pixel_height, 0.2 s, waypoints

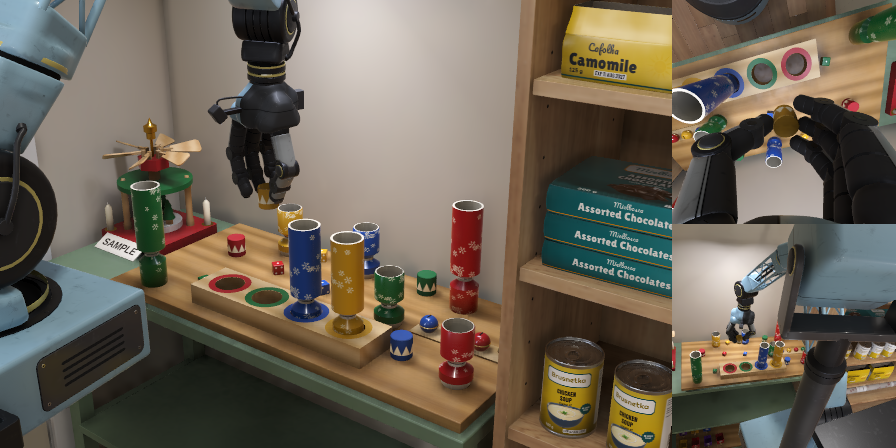R -116 490 1376, -3 100 4, -56 -4 83, 29, tips 0 -25 175, 30 20 177, 0 28 178, -30 20 177. Camera 717, 0 38 93, 100 1 0

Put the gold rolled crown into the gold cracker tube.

R305179264499500500486t500504498i500501500m500492498r500501500
